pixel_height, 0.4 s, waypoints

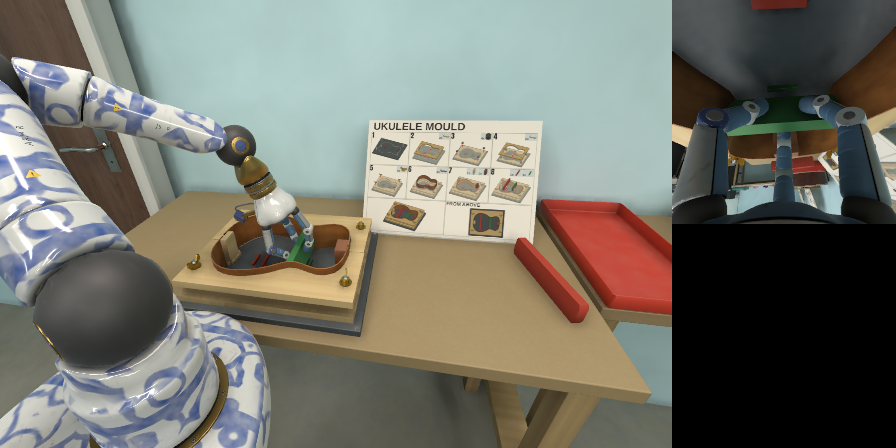R -97 398 573, 38 92 -1, 64 -25 73, 32, tips 0 -29 147, 26 13 147, -11 7 148. Base. Camera 463, -2 51 86, 100 4 0

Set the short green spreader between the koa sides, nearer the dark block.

R299248061500500498485t500502499i497501500m507496497
